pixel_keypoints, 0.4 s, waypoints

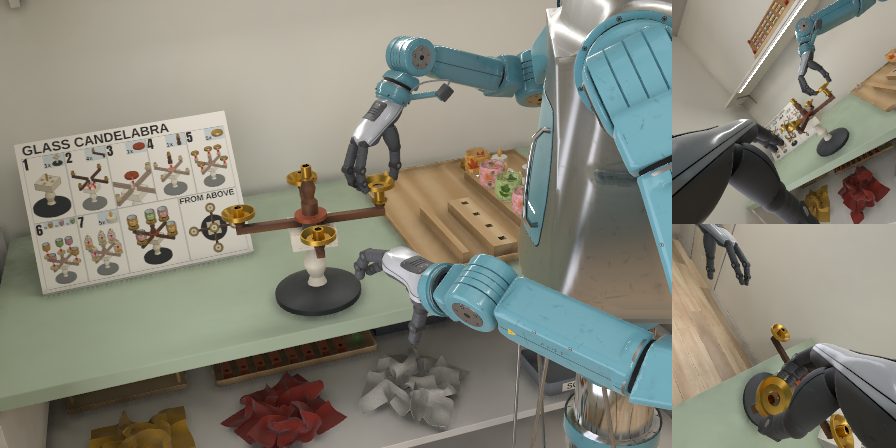R 72 -79 1403, 10 90 43, -81 32 -49, 53, tips 16 11 125, 24 80 125, 6 79 125. L 76 109 1110, -25 58 77, 53 75 -39, 96, tips 15 12 123, 21 -106 124, 4 -106 125. Base. Camera 763, -8 -90 -44

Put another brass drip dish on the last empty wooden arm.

R534343503553432500527447505t500507500i500496500m500497499 L581544500
